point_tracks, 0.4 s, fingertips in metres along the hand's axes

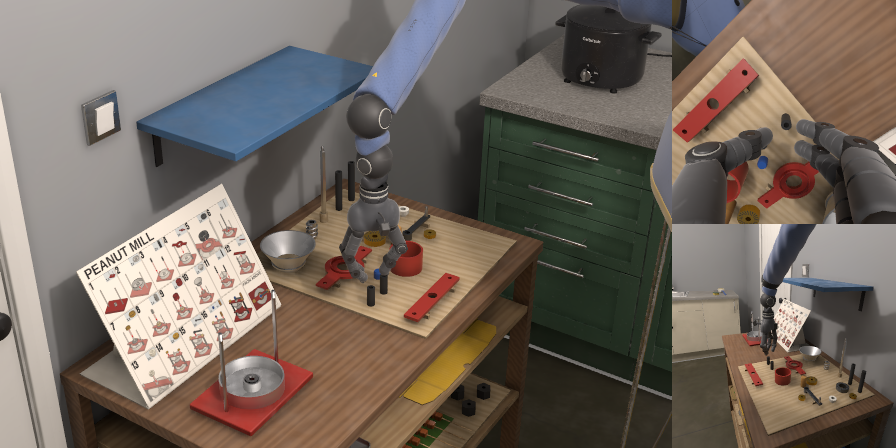R 80 96 2259, 0 86 51, -98 11 -18, 29, tips 0 -26 176, 15 25 178, -15 25 178. Base. Camera 2129, -1 -86 -51
0: (372.4, 219.7, 2.198)
1: (382.6, 266.0, 2.263)
2: (360.7, 268.8, 2.254)
3 thumb: (0.000, -0.026, 0.176)
4 index: (0.015, 0.025, 0.178)
5 middle: (-0.015, 0.025, 0.178)
base: (0.000, 0.000, 0.000)

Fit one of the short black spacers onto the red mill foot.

0: (372.9, 234.4, 2.214)
1: (383.2, 279.9, 2.280)
2: (361.1, 282.8, 2.271)
3 thumb: (0.000, -0.027, 0.176)
4 index: (0.015, 0.026, 0.178)
5 middle: (-0.015, 0.026, 0.178)
